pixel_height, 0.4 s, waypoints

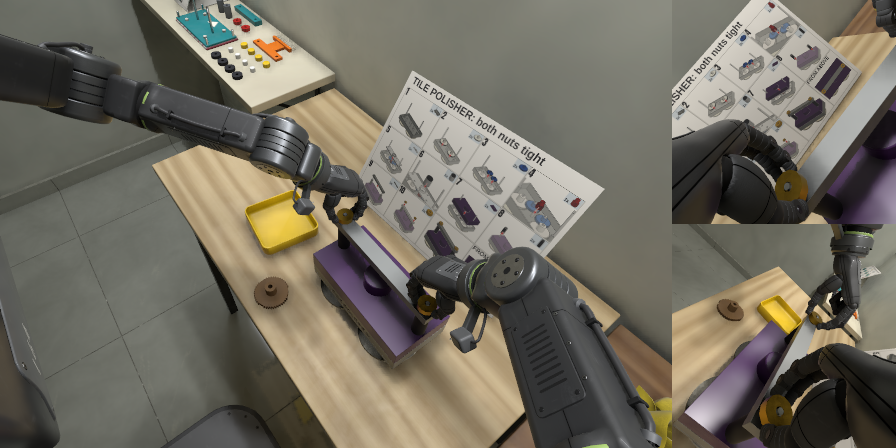R 141 555 285, 0 100 0, -58 0 82, 23, tips 13 22 104, 21 56 106, 5 57 105, -8 36 48, -18 35 44. L 18 556 458, 0 100 0, -93 1 -36, 22, tips 13 -22 104, 20 -56 106, 5 -57 105, -9 -35 48, -18 -35 43. Base. Camera 724, 0 79 62, 100 0 0

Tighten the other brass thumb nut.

R427303169500500500505t500496500i500503500m500503500r500501498l500499499 L344214167500502500504t500503500i501497500m500497500r500499499l500501501 B500500500
